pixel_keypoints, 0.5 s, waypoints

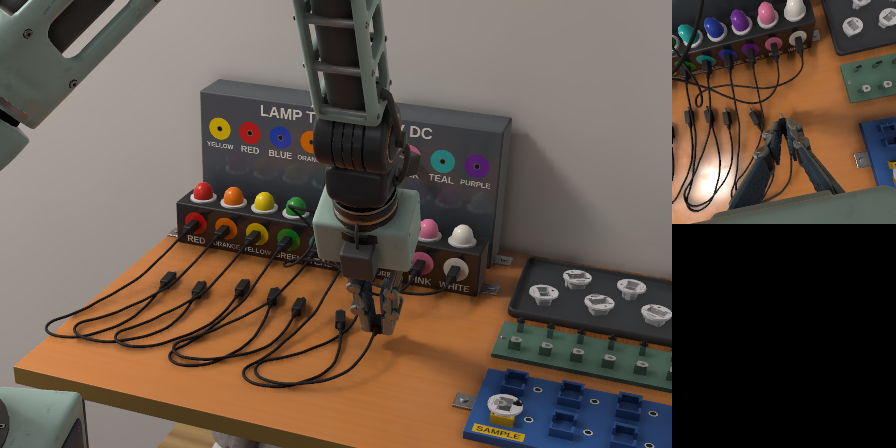R 46 100 1132, 10 65 76, 96 13 -24, 11. Camera 610, 2 -91 -42

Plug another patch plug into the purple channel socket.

R548379473546495474564498476
